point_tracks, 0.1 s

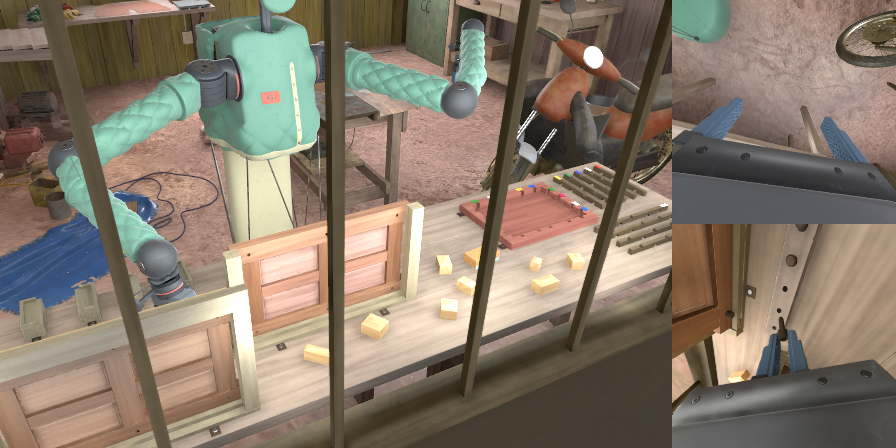R -343 263 1340, 25 90 36, -79 -3 62, 12. L 520 -559 2286, 0 84 54, 86 -28 43, 110. Base. Camera 1038, 0 -84 -54
0: (170.5, 291.3, 1.297)
1: (193.0, 336.1, 1.330)
2: (184.4, 334.0, 1.350)
10: (468.7, 53.0, 2.222)
11: (477.3, 80.4, 2.314)
12: (452.5, 85.9, 2.258)
base: (0.000, 0.000, 0.000)

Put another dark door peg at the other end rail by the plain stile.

0: (179.3, 284.0, 1.324)
1: (197.7, 329.9, 1.352)
2: (191.7, 329.5, 1.363)
10: (468.7, 53.0, 2.222)
11: (477.3, 80.4, 2.314)
12: (452.5, 86.0, 2.259)
